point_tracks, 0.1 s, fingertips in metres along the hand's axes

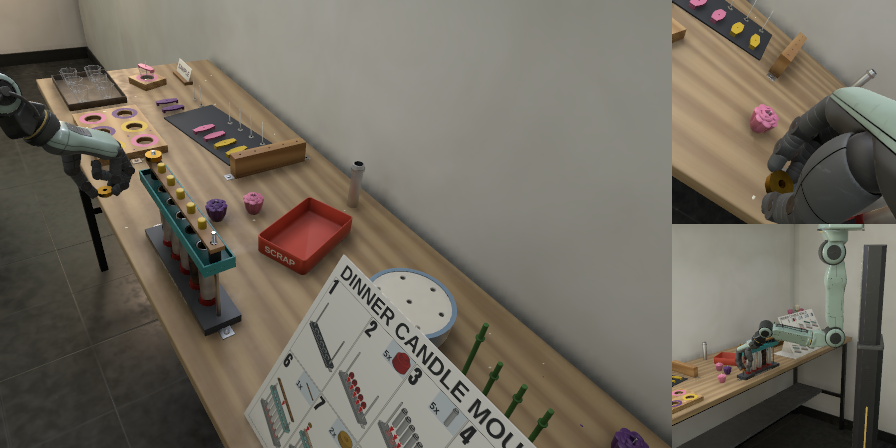R -470 -74 961, -7 77 63, 81 -33 49, 20, tips 20 36 148, 31 75 150, 7 76 150, -13 52 68. Base. Camera 689, 11 -78 -61
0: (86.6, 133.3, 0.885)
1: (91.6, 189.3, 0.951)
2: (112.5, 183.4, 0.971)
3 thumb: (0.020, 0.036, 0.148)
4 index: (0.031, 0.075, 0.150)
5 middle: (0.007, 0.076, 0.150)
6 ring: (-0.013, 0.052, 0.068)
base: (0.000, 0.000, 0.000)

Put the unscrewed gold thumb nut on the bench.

0: (97.3, 147.9, 0.927)
1: (103.2, 199.6, 0.995)
2: (115.9, 196.3, 1.008)
3 thumb: (0.022, 0.052, 0.144)
4 index: (0.030, 0.067, 0.148)
5 middle: (0.007, 0.068, 0.147)
6 ring: (-0.013, 0.052, 0.067)
